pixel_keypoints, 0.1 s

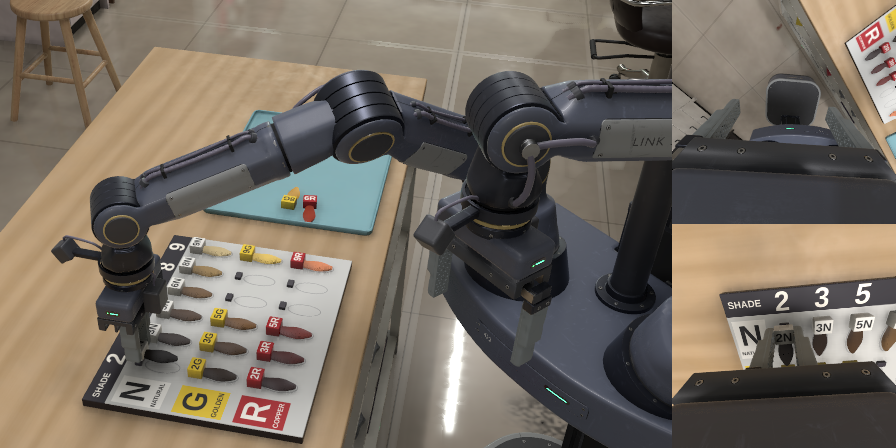R -270 165 1206, -3 80 59, 19 -58 79, 23. L 143 92 884, -3 80 60, -59 -50 64, 110. Camera 1748, 3 -80 -59

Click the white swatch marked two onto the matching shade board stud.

R293581503300689510305673495 L657492500
